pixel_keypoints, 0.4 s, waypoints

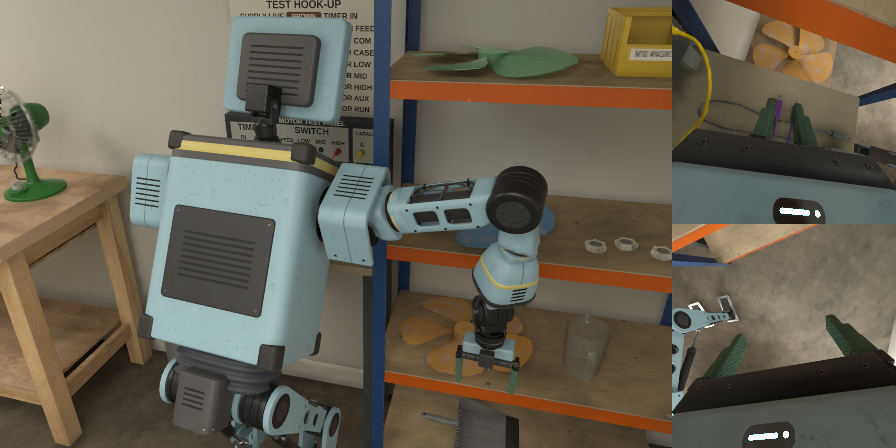R 352 374 1258, 3 90 43, 93 13 -34, 110. L 60 -20 1664, 67 72 18, -22 42 -88, 24. Base. Camera 1611, -3 -90 -44

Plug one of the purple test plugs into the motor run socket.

R651673500 L497474516521519517522510516 B500500500
